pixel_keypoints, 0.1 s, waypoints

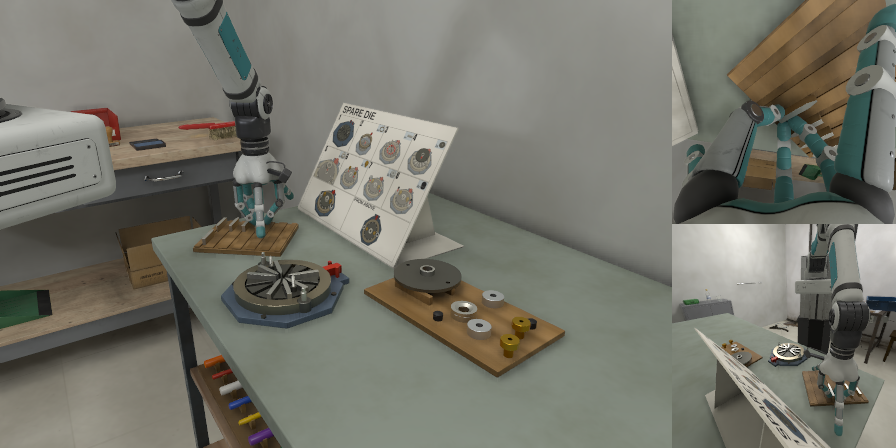R -166 -13 1126, 3 93 38, -98 -4 17, 9, tips 0 -12 146, 110 -35 132, 8 11 147, -7 10 146, -113 -37 129. Base. Camera 433, -3 -93 -37

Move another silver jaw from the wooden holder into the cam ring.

R420412501429490501421489499t500500500i503499496m498497500r501499500l500500500 B500500500
